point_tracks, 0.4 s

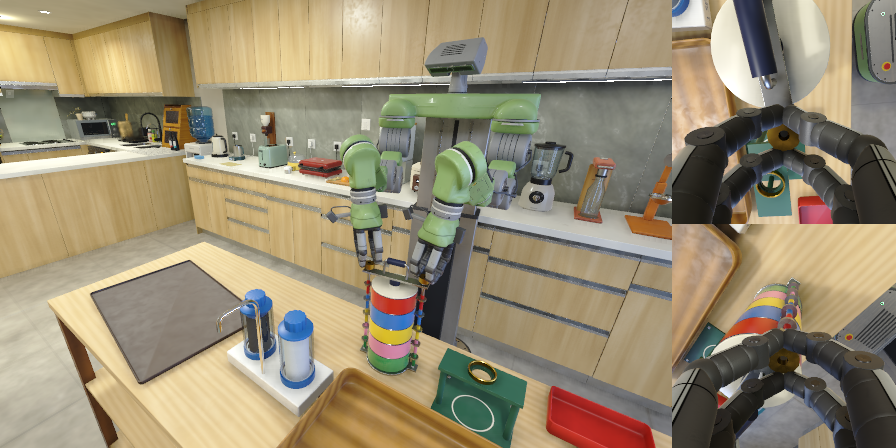R 81 88 765, 11 95 30, -10 -29 95, 0, tips 19 -5 146, 18 5 146, -18 5 146, -18 -6 145. L 204 115 703, -14 90 42, 66 -23 71, 0, tips 19 5 145, 18 -6 146, -18 -6 145, -18 5 146. Base. Camera 642, 1 -93 -37
0: (363.9, 212.2, 0.729)
1: (368.9, 260.6, 0.755)
2: (367.3, 257.3, 0.774)
3: (0.019, -0.005, 0.146)
4: (0.018, 0.005, 0.146)
5: (-0.018, 0.005, 0.146)
6: (-0.018, -0.006, 0.145)
10: (439.8, 226.2, 0.653)
11: (427.1, 272.0, 0.710)
12: (423.0, 275.1, 0.696)
13: (0.019, 0.005, 0.145)
14: (0.018, -0.006, 0.146)
15: (-0.018, -0.006, 0.145)
16: (-0.018, 0.005, 0.146)
base: (0.000, 0.000, 0.000)

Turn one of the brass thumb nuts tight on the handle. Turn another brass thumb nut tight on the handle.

0: (363.5, 213.1, 0.729)
1: (364.6, 261.0, 0.760)
2: (370.4, 258.1, 0.772)
3: (0.019, 0.008, 0.139)
4: (0.018, -0.013, 0.136)
5: (-0.018, -0.014, 0.136)
6: (-0.018, 0.011, 0.137)
10: (439.8, 227.3, 0.653)
11: (429.6, 275.2, 0.703)
12: (420.8, 273.6, 0.704)
13: (0.019, -0.007, 0.140)
14: (0.018, 0.015, 0.135)
15: (-0.018, 0.012, 0.136)
16: (-0.018, -0.014, 0.136)
